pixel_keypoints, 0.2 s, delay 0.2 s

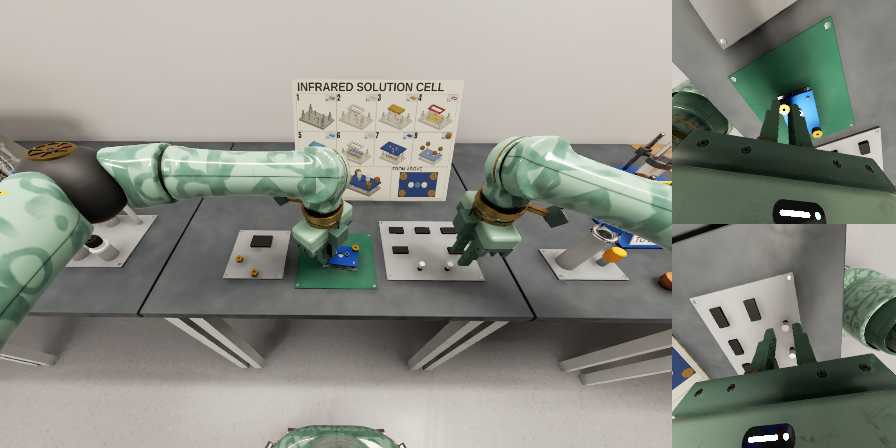R 254 59 471, 0 65 76, -1 76 -65, 24. L -21 65 497, 1 66 75, 65 -58 49, 13. Base. Head 1 49. Camera 461, 0 -66 -75

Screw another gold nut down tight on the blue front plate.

R654481501 L487488503497545485484544522 B500500500
